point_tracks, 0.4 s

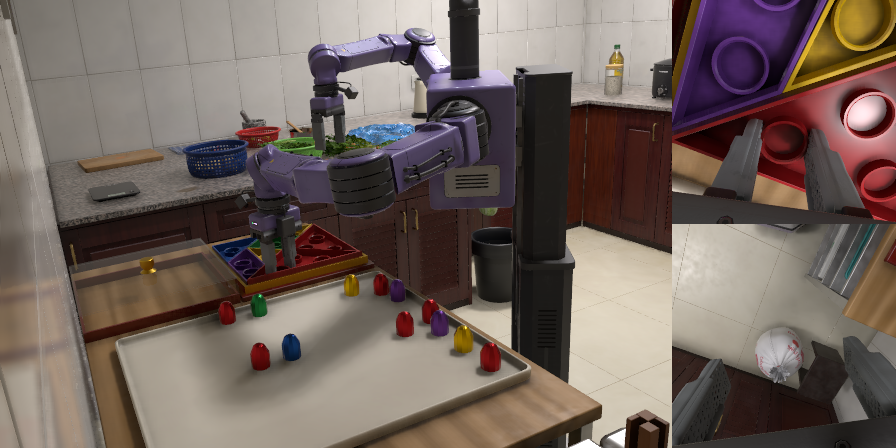R -15 -222 1674, 8 95 31, -51 30 -81, 94. L -114 89 1277, 8 95 31, 75 -26 61, 37. Base. Camera 502, -8 -95 -31
0: (325.8, 95.8, 1.637)
1: (340.1, 136.8, 1.720)
2: (318.3, 145.0, 1.628)
10: (273.2, 210.4, 1.240)
11: (290.6, 261.9, 1.294)
12: (268.3, 270.2, 1.260)
base: (0.000, 0.000, 0.000)

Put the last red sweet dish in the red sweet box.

0: (325.9, 95.8, 1.637)
1: (340.2, 136.7, 1.720)
2: (318.4, 145.0, 1.628)
10: (273.2, 212.3, 1.241)
11: (289.2, 264.2, 1.292)
12: (270.1, 271.5, 1.263)
